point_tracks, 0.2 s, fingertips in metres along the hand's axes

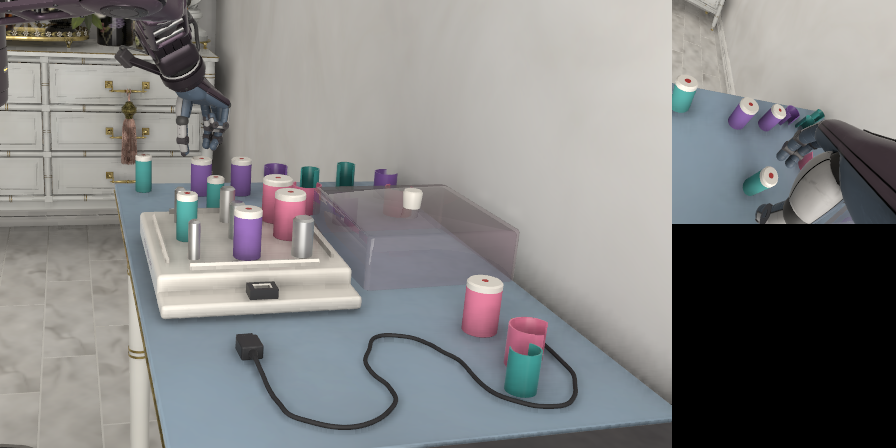R -211 -121 1344, -7 95 30, 50 -22 84, 46, tips 13 10 105, 20 69 106, 6 69 105, -8 34 55, -18 33 49. Base. Camera 418, 7 -95 -30
0: (198.8, 65.0, 1.308)
1: (182.7, 147.3, 1.316)
2: (210.2, 140.9, 1.372)
3 thumb: (0.013, 0.010, 0.105)
4 index: (0.020, 0.069, 0.106)
5 middle: (0.006, 0.069, 0.105)
6 ring: (-0.008, 0.034, 0.055)
7 little: (-0.018, 0.033, 0.049)
base: (0.000, 0.000, 0.000)

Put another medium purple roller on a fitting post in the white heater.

0: (200.6, 65.0, 1.370)
1: (186.9, 143.8, 1.377)
2: (209.8, 137.2, 1.435)
4 index: (0.019, 0.069, 0.106)
5 middle: (0.006, 0.070, 0.105)
6 ring: (-0.008, 0.034, 0.056)
7 little: (-0.018, 0.032, 0.050)
